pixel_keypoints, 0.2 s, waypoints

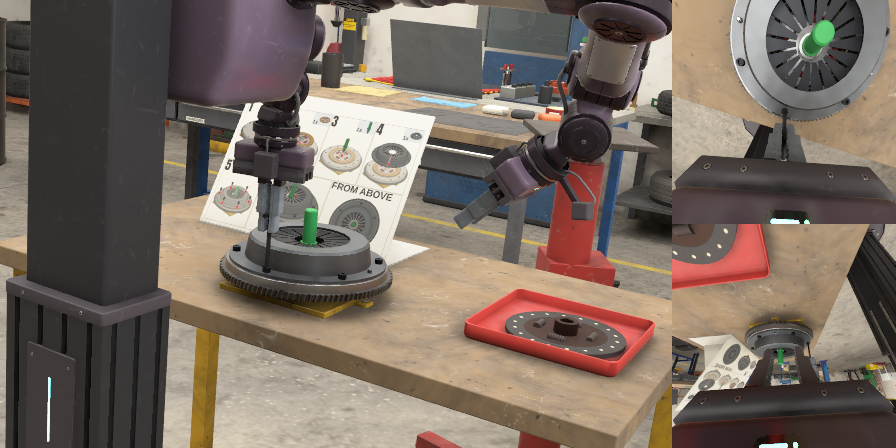R 190 -11 1376, -65 54 54, -54 16 -82, 30. L -101 -1 1456, -10 96 25, 95 16 -25, 6. Base. Camera 1296, 9 -97 -24

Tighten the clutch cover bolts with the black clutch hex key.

R696414501639483500625491500 L438381500438500500426497500 B500500500
